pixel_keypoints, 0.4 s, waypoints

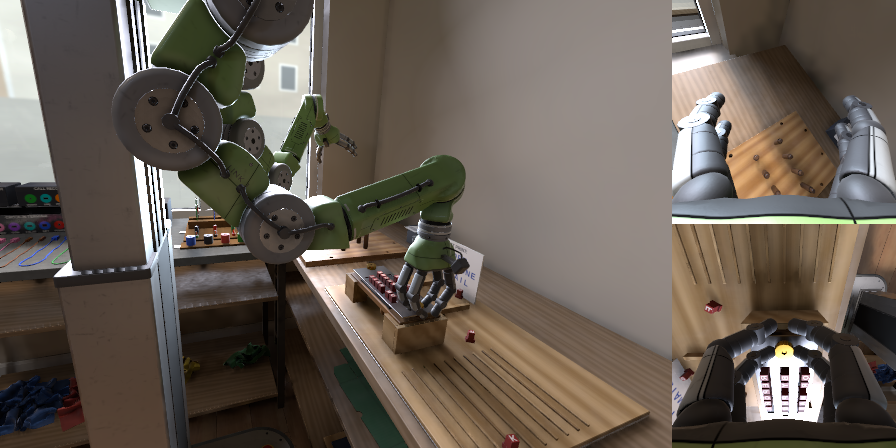R 175 166 627, -5 96 28, -93 6 -37, 11, tips 19 -15 145, 18 12 144, -18 18 146, -18 -18 146. L 3 -281 1252, 32 42 85, 95 -13 -30, 126, tips 18 74 147, 18 -74 147, -18 -74 147, -18 74 147. Base. Camera 425, 5 -96 -27

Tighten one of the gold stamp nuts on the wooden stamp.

R585539502583624485573619519t500511495i500486494m500478491r500521491 L489364500517389500483399500 B500500500
